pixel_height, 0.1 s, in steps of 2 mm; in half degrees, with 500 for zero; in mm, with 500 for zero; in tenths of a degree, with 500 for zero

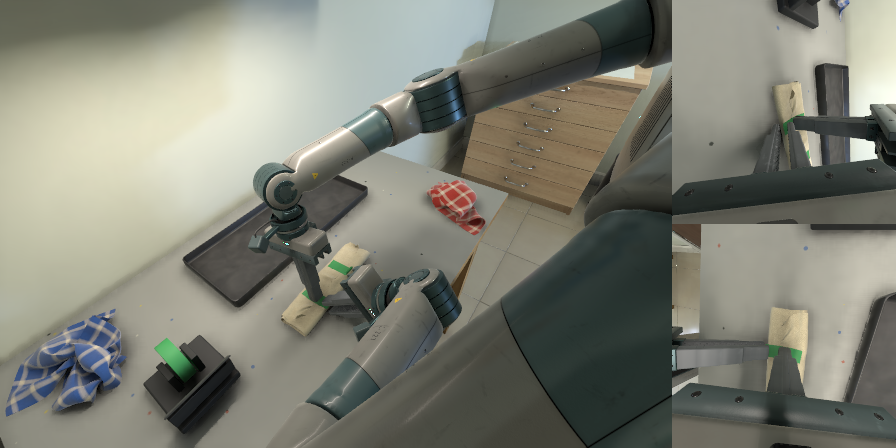R -72 571 408, 17 97 -18, -77 24 59, 0. L -35 572 380, -57 69 44, -55 -72 43, 14. Base. Camera 1378, -3 67 74, 100 5 0

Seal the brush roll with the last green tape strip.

R314293402 L334306402500500500497 B500500500
